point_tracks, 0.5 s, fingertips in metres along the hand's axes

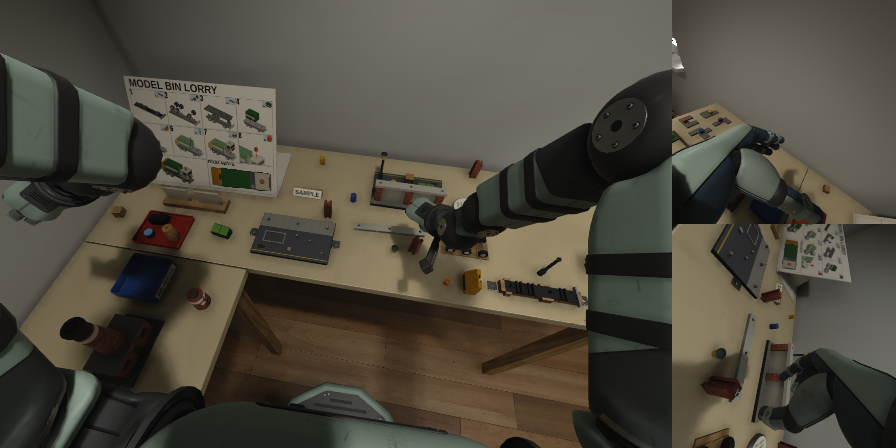R 203 -2 708, 36 25 90, -62 -66 43, 25, tips 12 13 104, 13 65 105, 5 37 63, -9 33 55. L -407 -64 432, -45 -32 83, 74 -66 15, 81, tips 13 10 103, 18 -89 104, 3 -89 105, -11 -90 102. Base. Head 8 56. Camera 1566, 0 -55 -83
0: (415.2, 207.0, 0.600)
1: (428.2, 228.8, 0.698)
2: (414.1, 216.1, 0.717)
3 thumb: (0.012, 0.013, 0.104)
4 index: (0.013, 0.065, 0.105)
5 middle: (0.005, 0.037, 0.063)
6 ring: (-0.009, 0.033, 0.055)
10: (15.7, 200.3, 0.332)
11: (81.5, 156.6, 0.439)
12: (20.2, 201.3, 0.424)
13 thumb: (0.013, 0.010, 0.103)
14 index: (0.018, -0.089, 0.104)
15 middle: (0.003, -0.089, 0.105)
16 ring: (-0.011, -0.090, 0.102)
base: (0.000, 0.000, 0.000)
head: (0.132, 0.980)

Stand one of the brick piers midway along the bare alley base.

0: (411.9, 219.1, 0.630)
1: (425.3, 237.7, 0.728)
2: (411.6, 225.4, 0.748)
10: (15.7, 200.6, 0.332)
11: (81.4, 156.7, 0.439)
12: (20.2, 201.5, 0.424)
